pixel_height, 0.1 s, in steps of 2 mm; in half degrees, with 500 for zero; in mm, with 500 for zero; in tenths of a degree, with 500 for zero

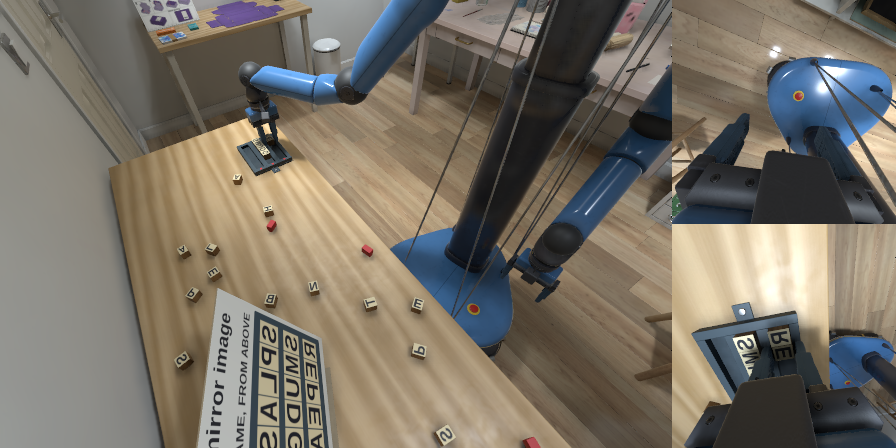R -275 635 927, 2 100 -1, 85 -1 53, 33. L 491 823 422, 0 100 0, -67 0 74, 94. Base. Camera 1448, -4 77 63, 100 6 0

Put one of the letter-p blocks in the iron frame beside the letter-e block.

R268135413500499500500 L521284312 B500500500
